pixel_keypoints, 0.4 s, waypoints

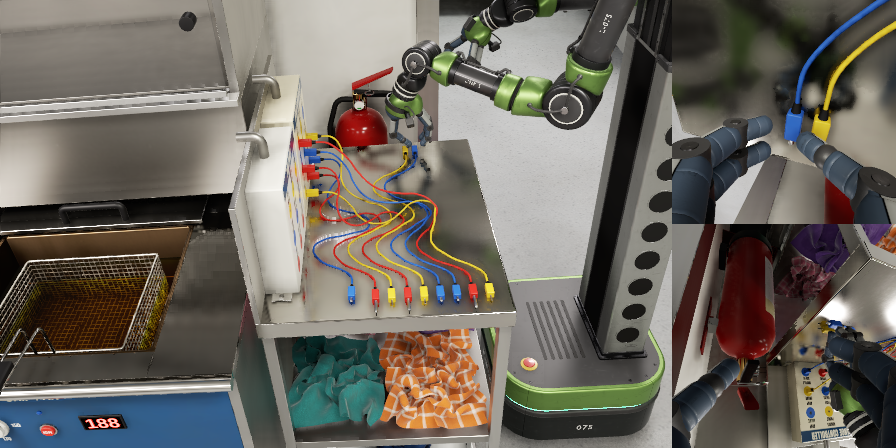R 304 -407 1721, -55 80 24, 42 52 -75, 71, tips 0 -45 145, 12 44 147, -12 44 147. L 201 -213 1654, 32 65 69, -95 24 21, 19, tips 0 19 146, 12 -18 147, -12 -17 147. Base. Camera 878, -9 -80 -60

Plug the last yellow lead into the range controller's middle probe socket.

R640210500603259501624279498i500500500m500500500 L563323502569380502581374503t500501500i500500500m500500500 B499500500
